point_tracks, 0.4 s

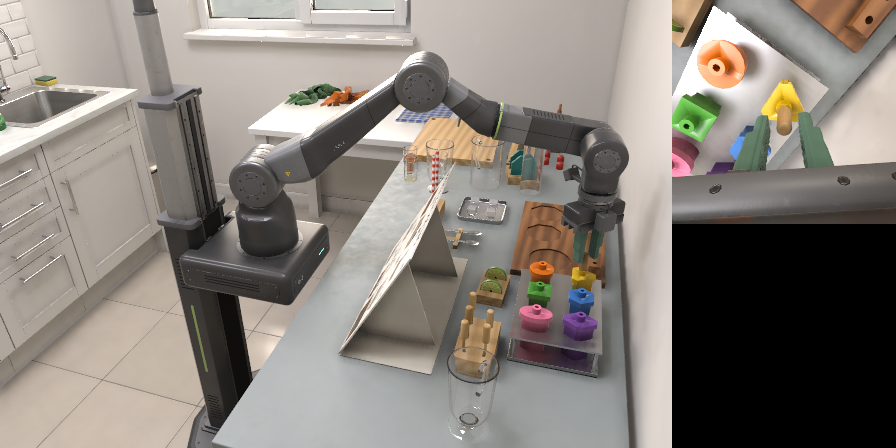R 514 62 1206, 6 86 50, 94 -22 25, 27. Base. Camera 1685, -6 -86 -50
0: (594.2, 201.7, 1.146)
1: (575.4, 255.6, 1.200)
2: (594.3, 250.5, 1.212)
base: (0.000, 0.000, 0.000)

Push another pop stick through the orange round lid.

0: (569.9, 191.6, 1.117)
1: (551.7, 247.4, 1.172)
2: (571.3, 242.2, 1.183)
